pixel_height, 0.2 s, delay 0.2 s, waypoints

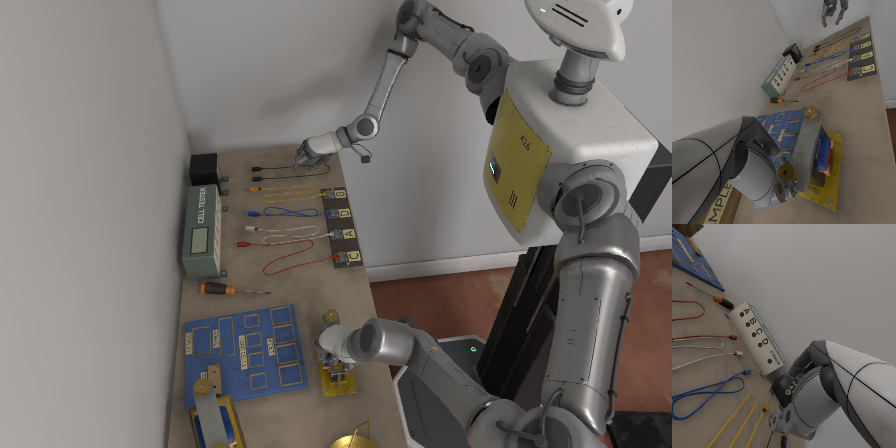R -98 976 1210, -51 84 17, -81 -41 -42, 22, tips 14 24 134, 17 77 135, 7 47 80, -11 43 71. L 9 982 556, -1 100 -1, 79 0 -61, 11, tips 16 -33 134, 16 -71 135, 7 -48 67, -11 -47 60. Base. Camera 1109, 0 71 70, 100 0 0

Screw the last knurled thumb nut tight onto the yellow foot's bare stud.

R303167133500500500499t500501500i500499500m500500500r500500500 L339363117500500500489t501487497i503513496m500500500r500501500 B500500500
